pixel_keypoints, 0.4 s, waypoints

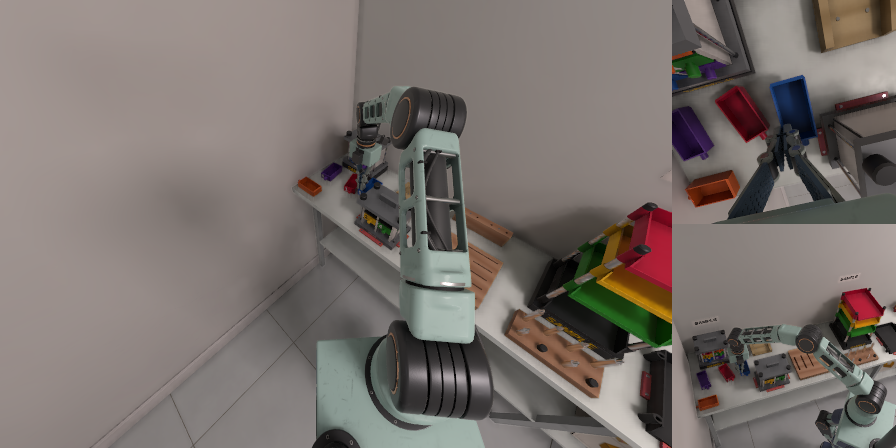R 101 -156 891, 1 63 78, 72 53 -44, 1. Base. Camera 647, 0 -63 -78

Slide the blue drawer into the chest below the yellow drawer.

R502430392500467401502470406 B500500500
